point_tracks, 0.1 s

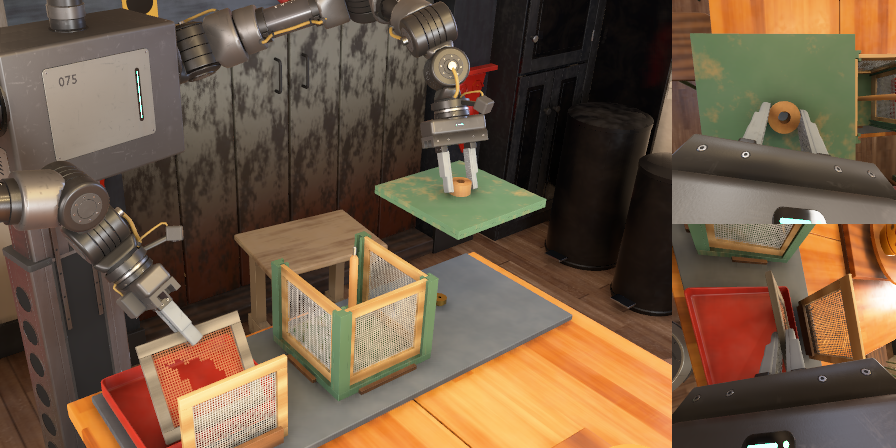R -219 168 1116, 62 76 22, 50 -16 -85, 7. L 226 -72 1347, 13 99 7, -93 15 -33, 38. Base. Camera 1714, 2 -89 -46
0: (136.0, 275.6, 1.089)
1: (186.7, 334.9, 1.127)
2: (192.8, 334.3, 1.104)
10: (451.2, 117.5, 1.339)
11: (445.2, 185.4, 1.338)
12: (473.3, 181.2, 1.357)
base: (0.000, 0.000, 0.000)

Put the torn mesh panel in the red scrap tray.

0: (137.1, 282.5, 1.091)
1: (188.5, 341.3, 1.126)
2: (193.0, 341.0, 1.109)
10: (451.0, 116.9, 1.339)
11: (454.4, 183.4, 1.344)
12: (464.1, 182.0, 1.350)
